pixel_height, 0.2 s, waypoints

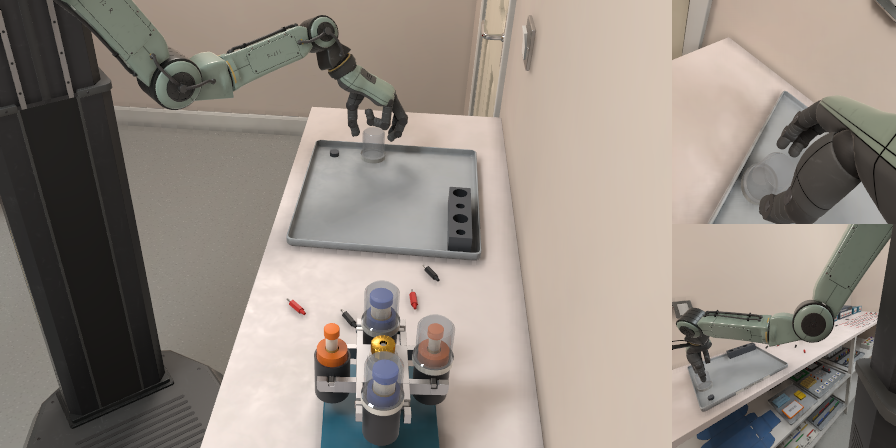R 88 808 1487, 1 100 0, 99 -1 -15, 63, tips 20 15 149, 31 97 150, 8 98 149, -13 48 80. Base. Camera 883, 0 58 81, 100 0 0

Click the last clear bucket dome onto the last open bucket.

R373130075500500500496t500503500i500496500m500497500r500500500 B500500500
